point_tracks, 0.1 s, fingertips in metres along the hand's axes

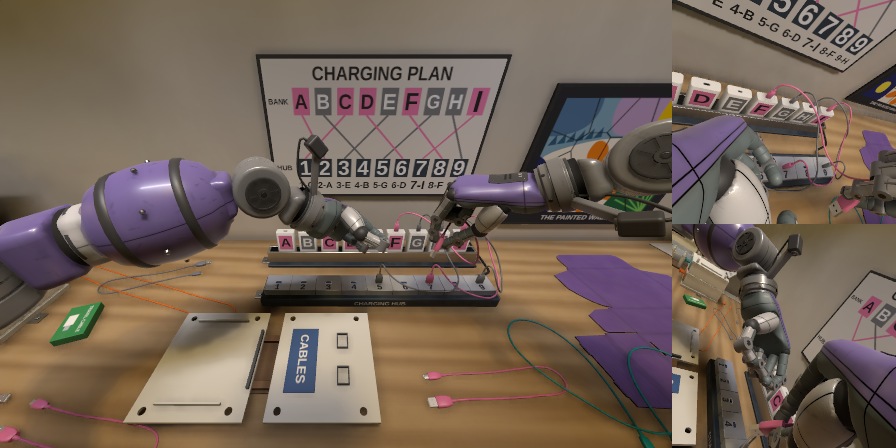R 169 24 381, -27 69 67, -81 -54 23, 0, tips 15 39 124, 17 57 125, 6 45 63, -11 44 55. L 88 37 395, 84 54 -9, -15 7 -99, 14, tips 17 -26 106, 18 -68 107, 6 -43 74, -10 -40 66. Base. Head 0 33. Camera 442, 0 -84 -54
0: (496.0, 175.5, 0.301)
1: (447.3, 241.4, 0.379)
2: (435.8, 234.4, 0.383)
3 thumb: (0.015, 0.039, 0.124)
4 index: (0.017, 0.057, 0.125)
5 middle: (0.006, 0.045, 0.063)
6 ring: (-0.011, 0.044, 0.055)
10: (328.0, 206.4, 0.406)
11: (389.5, 247.3, 0.378)
12: (388.0, 243.9, 0.412)
13 thumb: (0.017, -0.026, 0.106)
14 index: (0.018, -0.068, 0.107)
15 middle: (0.006, -0.043, 0.074)
16 ring: (-0.010, -0.040, 0.066)
base: (0.000, 0.000, 0.000)
head: (-0.001, 0.571)

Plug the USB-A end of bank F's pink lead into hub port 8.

0: (510.4, 169.8, 0.298)
1: (461.7, 236.8, 0.379)
2: (450.0, 229.7, 0.385)
3 thumb: (0.016, 0.048, 0.121)
4 index: (0.018, 0.048, 0.122)
10: (295.9, 190.6, 0.375)
11: (353.8, 243.0, 0.365)
12: (352.6, 238.9, 0.399)
16 ring: (-0.010, -0.041, 0.065)
